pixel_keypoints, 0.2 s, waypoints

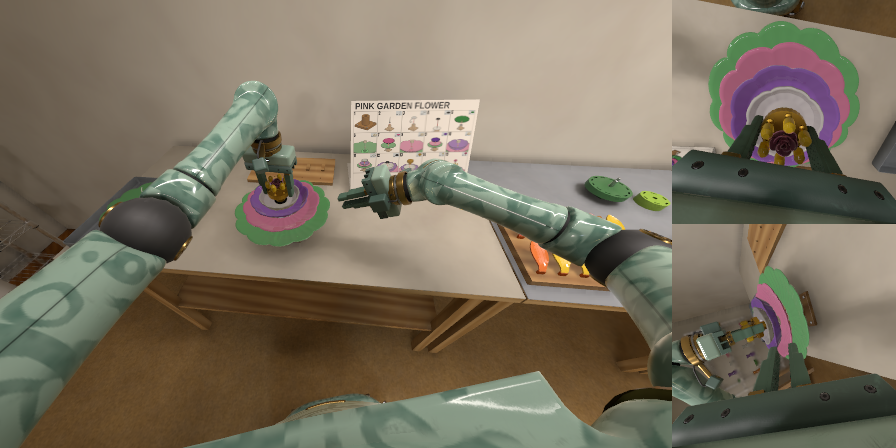R 23 -56 543, -83 12 55, 47 68 56, 14. L -152 -90 592, 0 65 76, -99 -12 11, 57. Base. Camera 551, 0 -65 -76

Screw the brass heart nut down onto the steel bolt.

R556449500 L431387500432442514452455487 B500500500
